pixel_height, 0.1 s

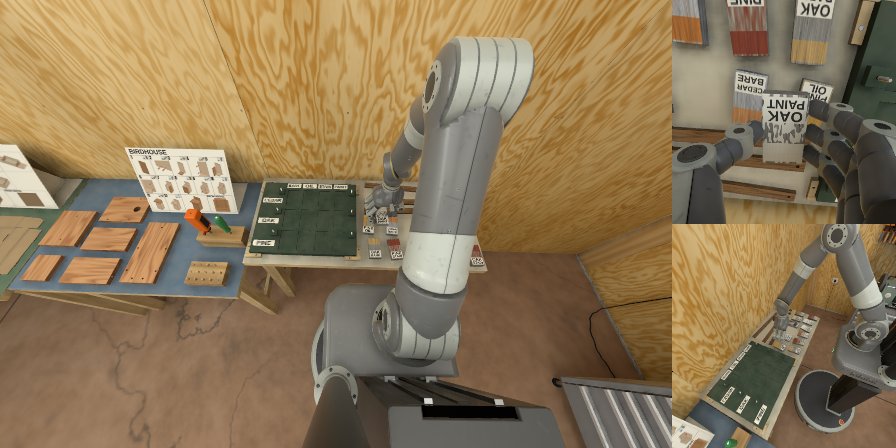R 189 779 500, 0 100 0, -100 0 -3, 45, tips 0 -35 175, 30 33 178, 0 33 178, -30 34 178. Base. Camera 878, 0 87 50, 100 0 0

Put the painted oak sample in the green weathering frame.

R368211099500502501485t500513497i500493499m500492498r500493499 B500500500
